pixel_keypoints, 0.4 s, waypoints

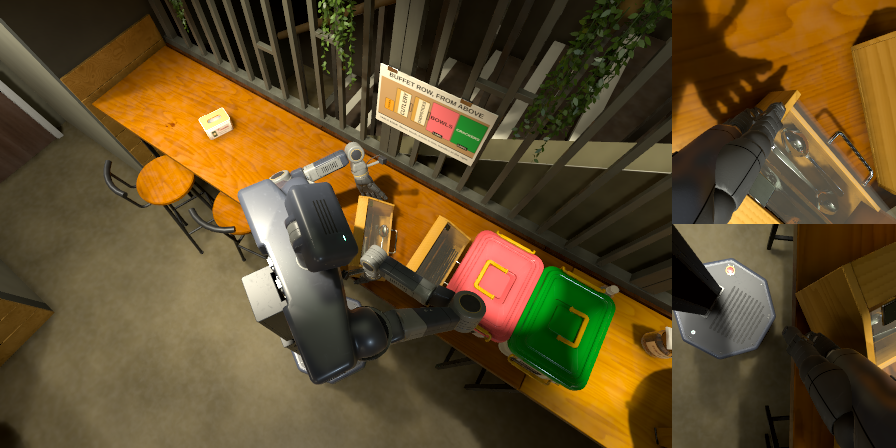R 135 264 1266, 25 90 36, -19 -32 93, 30, tips 55 104 74, 27 143 97, 4 154 101, -17 145 98, -40 120 89. L 143 -61 1386, 3 100 -4, -47 -2 -88, 30, tips 55 -104 74, 26 -144 96, 2 -154 101, -19 -145 97, -40 -122 86. Base. Camera 1391, -4 -42 -91

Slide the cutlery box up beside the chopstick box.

R529553507532600512531592504t500500500i500500499m499502498r499501499l497508488 L553432500546474504550476493t500500501i502504505m503507507r502505506l501500500 B500500500
